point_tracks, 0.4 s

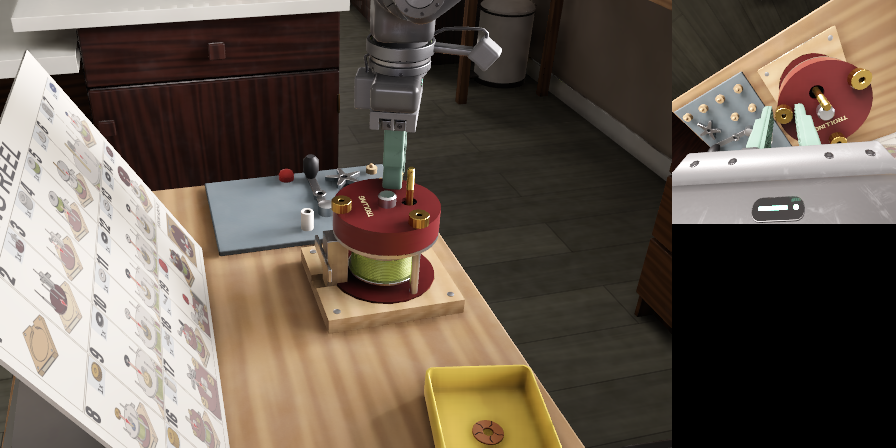R 65 -60 836, -1 85 53, -16 52 -84, 26. Camera 515, 1 -85 -53
0: (398.5, 66.6, 0.772)
1: (395.0, 160.2, 0.855)
2: (391.1, 179.0, 0.817)

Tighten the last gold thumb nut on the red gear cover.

0: (398.6, 67.0, 0.773)
1: (394.1, 165.7, 0.844)
2: (392.4, 173.9, 0.828)
